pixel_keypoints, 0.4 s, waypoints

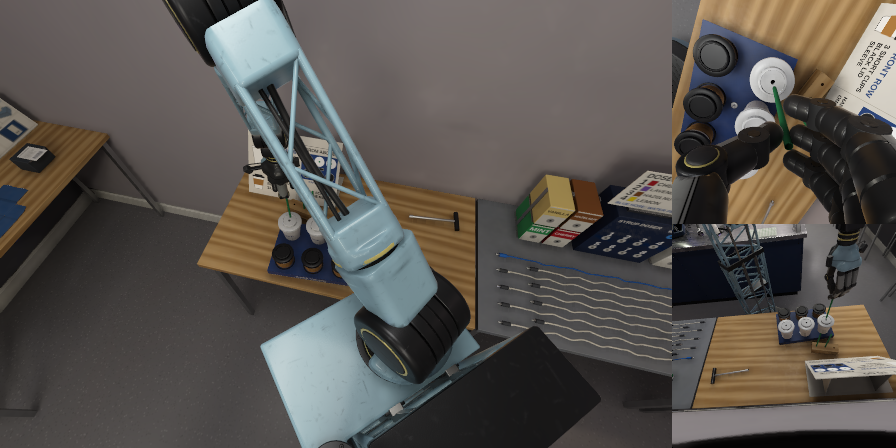R -177 -122 1065, -1 43 90, -17 -89 42, 4, tips 0 -13 176, 30 8 178, 0 15 178, -30 11 178. Base. Camera 1176, 0 -54 -84

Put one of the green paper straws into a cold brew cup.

R442417505448450506447445502t500502499i500500499m500498499r500500500 B500500500
